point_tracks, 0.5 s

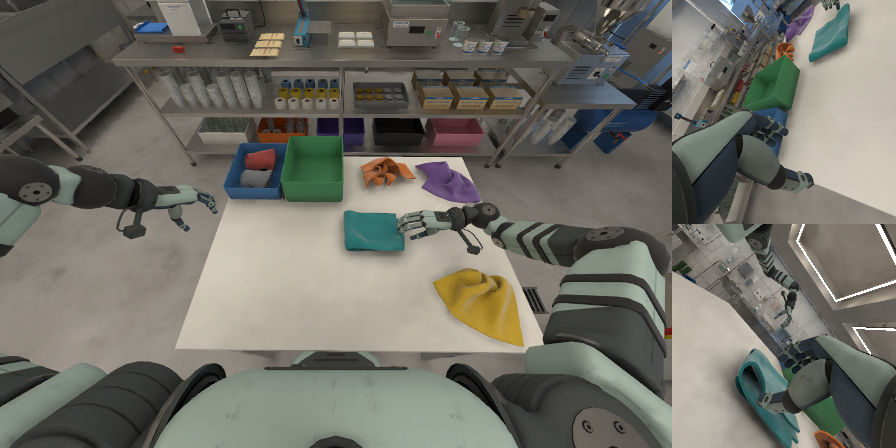R 207 29 647, -66 42 62, -75 -35 -55, 50, tips 12 8 104, 18 70 105, 4 71 105, -11 71 102. L -335 -15 550, 0 56 83, -66 62 -42, 60, tips 13 -3 105, 18 -75 106, 3 -76 105, -10 -77 103. Base. Head 0 56. Camera 1411, 0 -56 -83
0: (446.7, 214.3, 0.572)
1: (413.3, 236.7, 0.666)
2: (399.3, 228.8, 0.628)
3: (0.012, 0.008, 0.104)
4: (0.018, 0.070, 0.105)
5: (0.004, 0.071, 0.105)
6: (-0.011, 0.071, 0.102)
10: (168.6, 182.0, 0.451)
11: (183.2, 227.2, 0.533)
12: (213.1, 207.2, 0.567)
13: (0.013, -0.003, 0.105)
14: (0.018, -0.075, 0.106)
15: (0.003, -0.076, 0.105)
16: (-0.010, -0.077, 0.103)
base: (0.000, 0.000, 0.000)
head: (0.000, 0.978)

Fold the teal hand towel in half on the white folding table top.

0: (440.2, 222.6, 0.571)
1: (405.1, 243.2, 0.662)
2: (392.1, 234.8, 0.620)
4: (0.018, 0.071, 0.105)
10: (168.8, 182.2, 0.451)
11: (183.4, 227.3, 0.534)
12: (213.2, 207.3, 0.567)
15: (0.004, -0.076, 0.104)
16: (-0.010, -0.076, 0.103)
